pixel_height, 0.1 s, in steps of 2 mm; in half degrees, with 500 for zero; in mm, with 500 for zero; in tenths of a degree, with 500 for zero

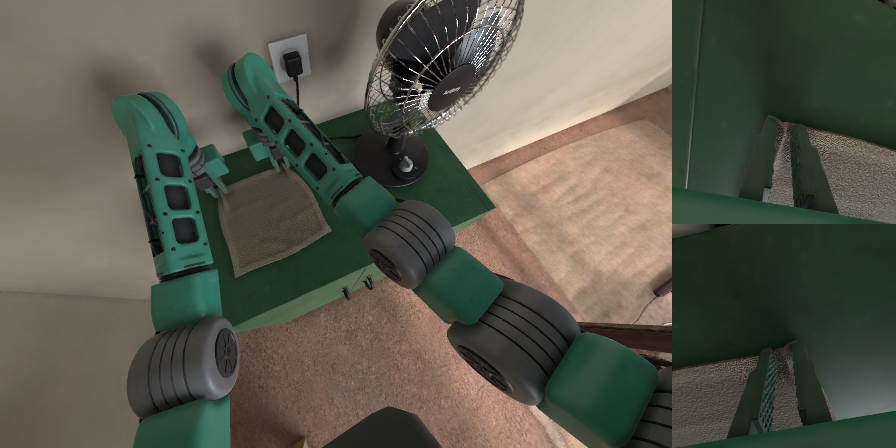R -150 525 373, -1 100 1, 88 0 47, 18. L -305 525 293, 0 100 1, 88 0 47, 16. Base. Camera 1424, 0 93 36, 100 0 0

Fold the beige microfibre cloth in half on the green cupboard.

R282169446499500499491 L223194446499500500492 B500500500
